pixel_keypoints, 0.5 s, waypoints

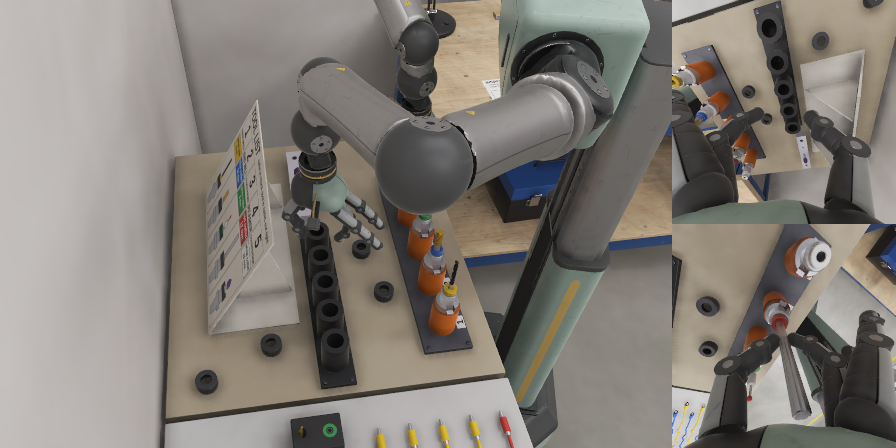R 174 -132 1337, 10 60 79, 72 -59 36, 6, tips 0 -13 144, 23 87 141, 0 11 146, -23 79 145. L -27 15 1083, 1 67 75, -99 -11 11, 46, tips 0 33 145, 23 -103 129, 0 -31 147, -23 -102 129. Base. Camera 1951, 1 -67 -74

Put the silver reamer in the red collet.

R579355507575418508581410506t500512495i500500500m500481491r500500500 L482439500466508500501514500t500500500i500500500m500500499r500500501 B500500500
